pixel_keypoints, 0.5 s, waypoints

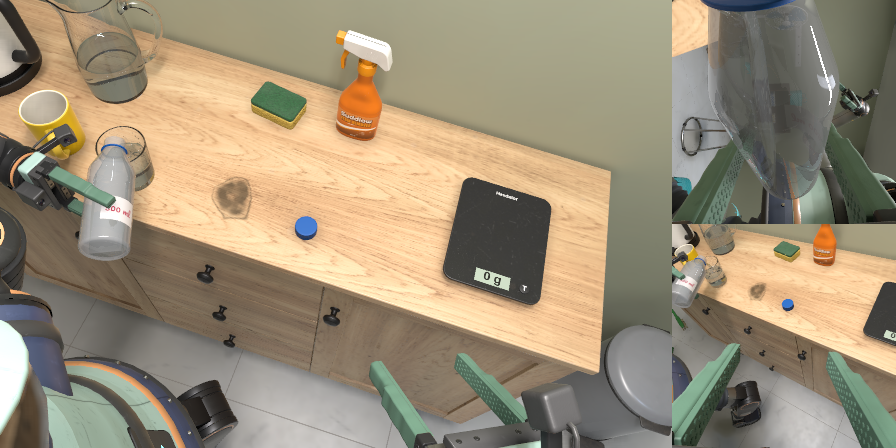R 83 138 480, -32 -33 89, 94 1 34, 80. L -327 -14 750, 89 42 -16, 10 -53 -84, 64. Camera 804, 8 -48 -88

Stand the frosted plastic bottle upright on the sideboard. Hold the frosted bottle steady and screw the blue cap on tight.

R664858500 L214442511273480523288510524
